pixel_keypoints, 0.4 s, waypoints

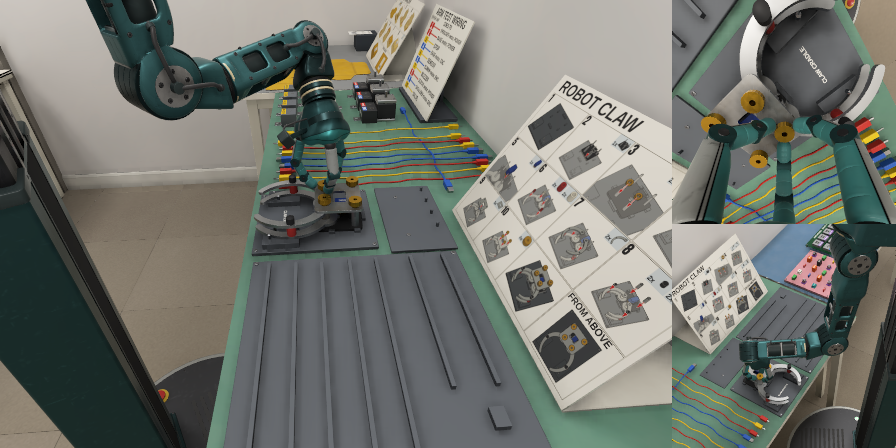R -23 -82 764, 2 81 58, -37 -53 76, 25, tips 0 -20 152, 18 11 152, -18 10 152. Base. Camera 446, -2 -81 -58

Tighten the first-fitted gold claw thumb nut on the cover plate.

R485347500492445496482427504t500496500i503501500m497502500 B500500500
